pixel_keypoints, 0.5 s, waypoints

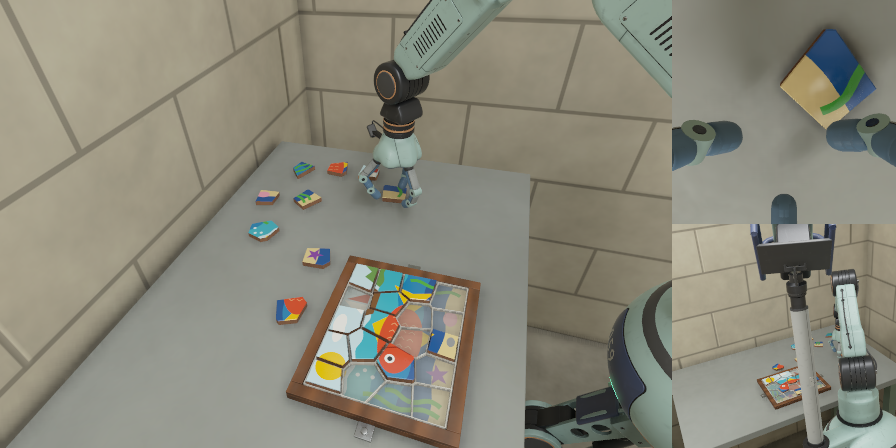R 126 -62 907, 4 77 64, 100 -3 -3, 59, tips 0 -37 139, 33 19 140, -32 19 139. Base. Camera 580, -5 -77 -64

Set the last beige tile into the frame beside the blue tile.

R559369551541439553574442541t500500500i500500500m500500500
